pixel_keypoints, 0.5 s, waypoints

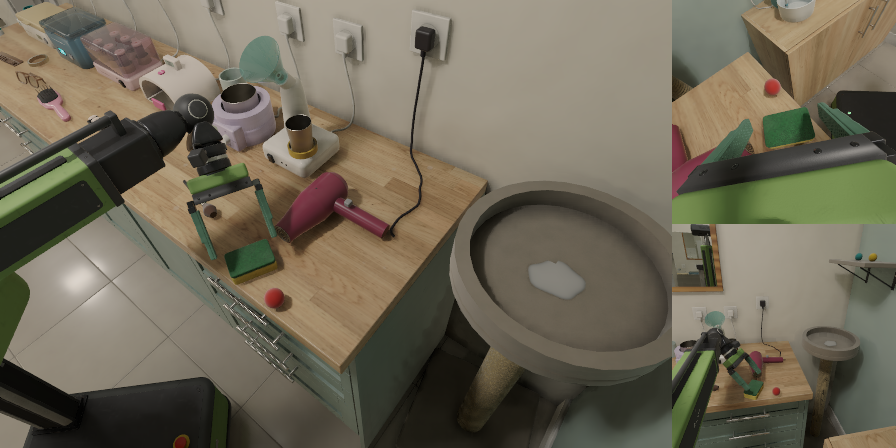R -182 35 799, 32 93 16, -92 35 -20, 110. Camera 1538, -8 -64 -76

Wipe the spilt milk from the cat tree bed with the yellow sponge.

R392465550
